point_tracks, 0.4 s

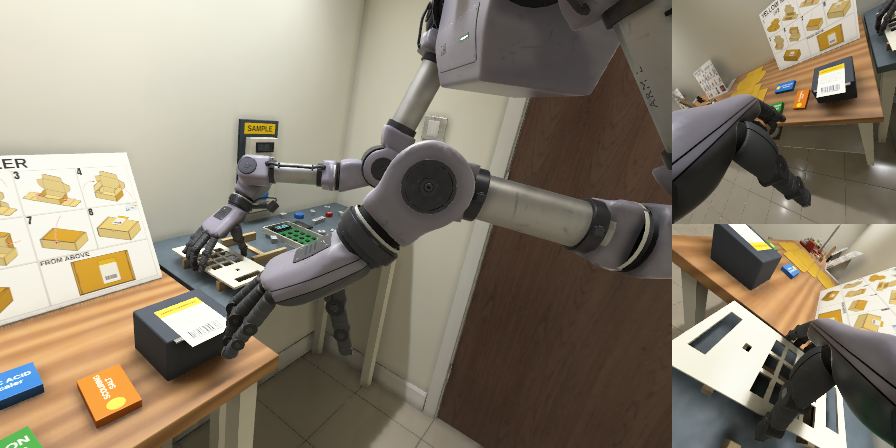R -282 92 885, -14 94 32, -59 18 -78, 96, tips 15 -20 119, 27 113 120, 5 115 121, -17 115 117, -42 111 97. L -48 127 398, -13 94 32, 99 14 1, 96, tips 15 12 123, 26 -105 124, 5 -106 125, -16 -106 122, -40 -102 103. Base. Camera 443, 13 -94 -32
0: (223.0, 214.6, 0.846)
1: (239.9, 254.3, 0.930)
2: (200.4, 266.7, 0.839)
3: (0.015, -0.020, 0.119)
4: (0.027, 0.113, 0.120)
5: (0.005, 0.115, 0.121)
6: (-0.017, 0.115, 0.117)
7: (-0.042, 0.111, 0.097)
10: (303.5, 237.9, 0.359)
11: (343.9, 344.2, 0.398)
12: (240.8, 330.2, 0.397)
13: (0.015, 0.012, 0.123)
14: (0.026, -0.105, 0.124)
15: (0.005, -0.106, 0.125)
16: (-0.016, -0.106, 0.122)
17: (-0.040, -0.102, 0.103)
base: (0.000, 0.000, 0.000)

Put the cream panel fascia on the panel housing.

0: (223.2, 214.8, 0.845)
1: (240.0, 254.5, 0.930)
2: (200.5, 266.9, 0.839)
3: (0.015, -0.019, 0.120)
4: (0.026, 0.105, 0.124)
5: (0.005, 0.110, 0.123)
6: (-0.016, 0.105, 0.121)
7: (-0.040, 0.101, 0.103)
10: (303.4, 237.8, 0.359)
11: (343.8, 344.1, 0.398)
12: (240.8, 330.2, 0.397)
